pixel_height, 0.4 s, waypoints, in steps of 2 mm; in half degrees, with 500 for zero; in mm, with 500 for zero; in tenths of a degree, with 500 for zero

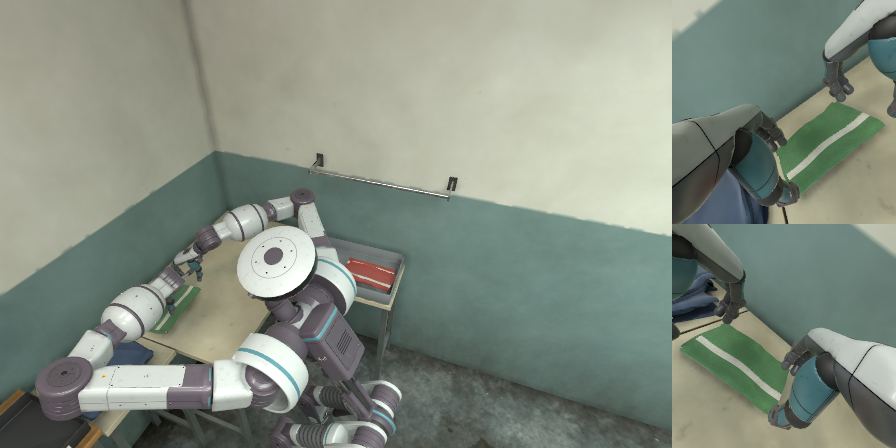R -640 1168 1184, -4 100 1, -99 -5 15, 67, tips 22 15 154, 30 102 155, 6 102 154. L -692 1167 1009, -5 100 2, 91 6 -41, 68, tips 21 -14 153, 30 -102 154, 6 -102 154. Base. Camera 2093, 0 59 80, 100 -1 0

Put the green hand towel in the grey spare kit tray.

R191291415500499502501t500500500i500500500m500501500 L166321416500499501501t500500500i500500500m500500500
